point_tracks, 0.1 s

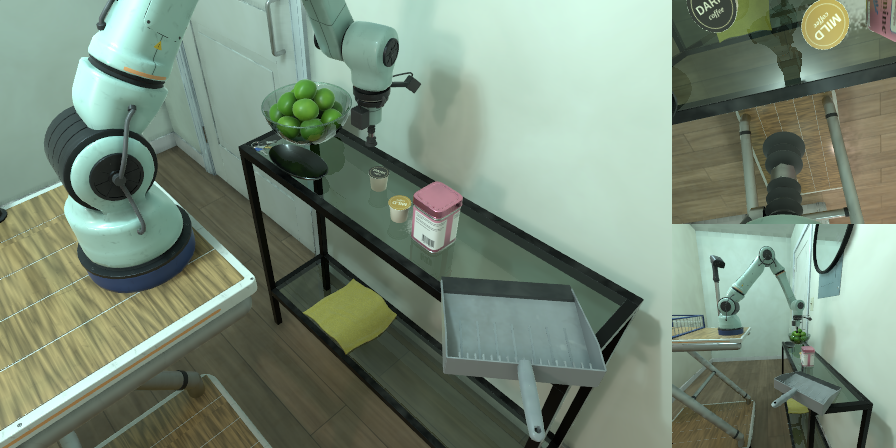R 71 -162 1030, 4 74 67, 66 49 -57, 40. Camera 1551, -4 -74 -68
0: (370.7, 87.9, 0.949)
1: (360.0, 136.8, 1.047)
2: (380.8, 148.6, 1.013)

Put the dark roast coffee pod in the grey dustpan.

0: (374.0, 93.2, 1.002)
1: (363.7, 139.1, 1.100)
2: (383.7, 150.4, 1.066)
